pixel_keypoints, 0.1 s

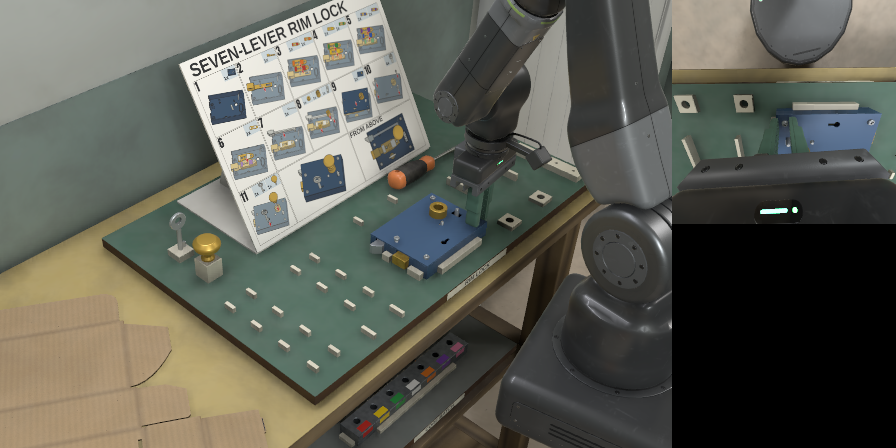R 218 -15 1364, -2 79 61, -62 46 -63, 14. Base. Camera 1694, 2 -79 -61

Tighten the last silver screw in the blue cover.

R649382497642472499636490496 B500500500
